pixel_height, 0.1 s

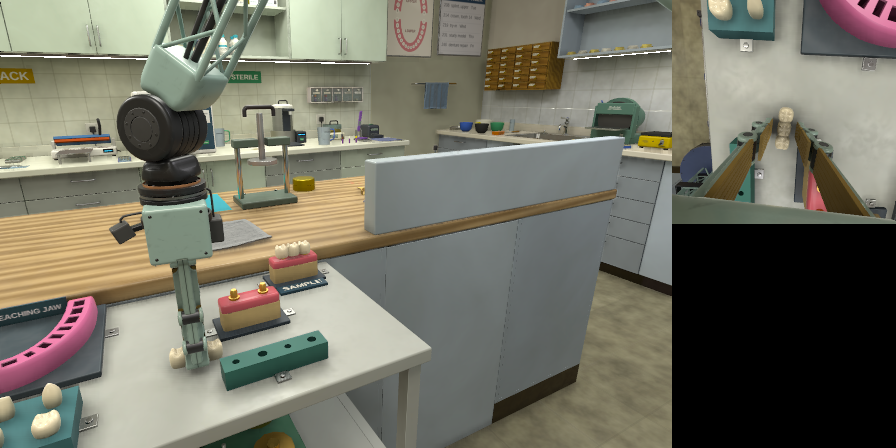R -231 376 553, 0 100 0, -36 0 93, 46. Camera 408, 0 31 95, 100 1 0

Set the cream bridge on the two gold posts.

R194342032500500500468
